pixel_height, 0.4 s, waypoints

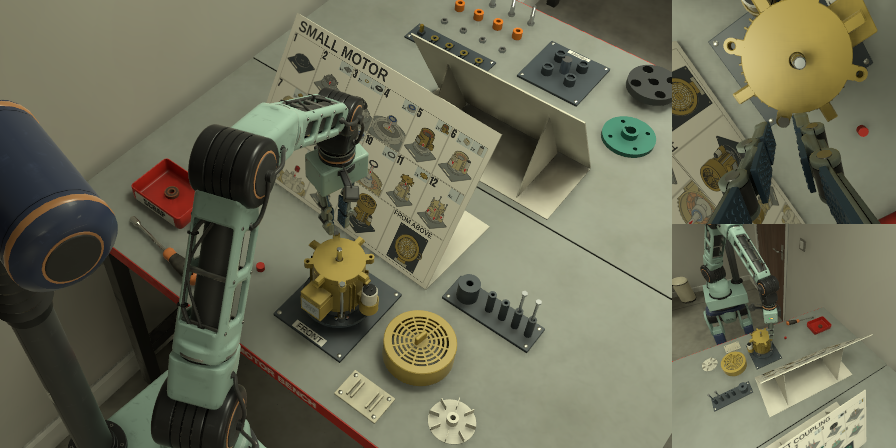R 12 1259 1004, 0 100 0, -84 0 -54, 20. Base. Camera 1458, 1 78 62, 100 -1 0

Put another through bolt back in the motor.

R374219229500494500500
